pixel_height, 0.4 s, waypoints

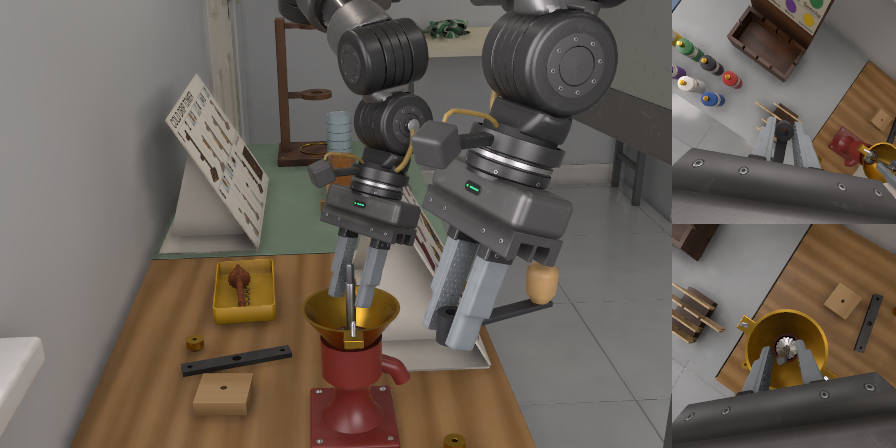R 7 433 846, -26 93 -27, -73 0 68, 32. L 81 302 532, -32 94 -15, -42 0 91, 23. Base. Camera 618, -1 38 93, 100 3 0

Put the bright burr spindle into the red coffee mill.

R350290187500500500504 L450322317500500500477 B500500500
